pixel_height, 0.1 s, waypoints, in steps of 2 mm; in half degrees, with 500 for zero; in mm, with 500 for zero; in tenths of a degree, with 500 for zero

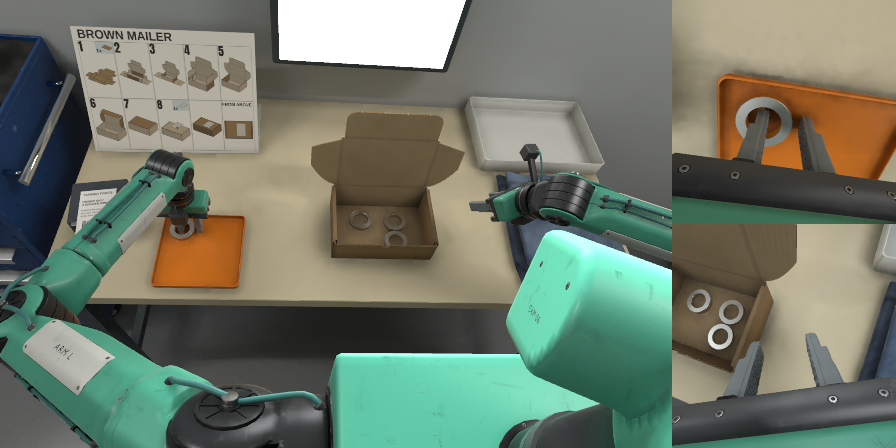R 382 754 561, -29 80 53, 88 0 48, 45. L -270 914 565, 0 100 1, 100 0 0, 31. Base. Camera 1733, 7 84 54, 100 -8 0

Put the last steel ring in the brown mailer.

R484201490500500500500 L190226410501500500500 B500499500
